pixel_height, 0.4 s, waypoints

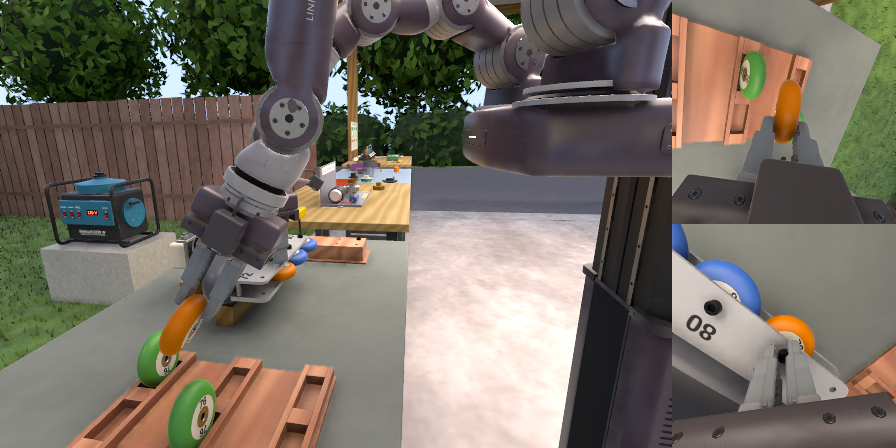R -118 231 665, 0 100 0, 64 0 -77, 12. L -157 182 380, -50 87 -4, -86 -49 11, 23. Base. Camera 353, -1 25 97, 100 2 0

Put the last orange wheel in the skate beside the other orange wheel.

R276254123500613501488 L256288161504507544477 B500500500
